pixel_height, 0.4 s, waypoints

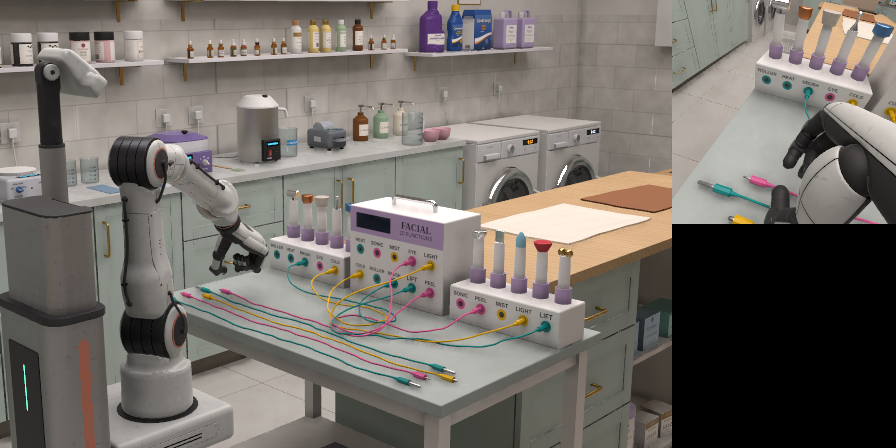R -280 679 2397, -31 91 27, 74 5 67, 13, tips 24 42 155, 24 91 157, 8 61 105, -14 57 93, -30 55 85. Base. Camera 746, 0 22 98, 100 0 0

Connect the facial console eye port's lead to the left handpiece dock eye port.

R221282037501494502499t500500500i500500500m500500500l500500500 B500500500
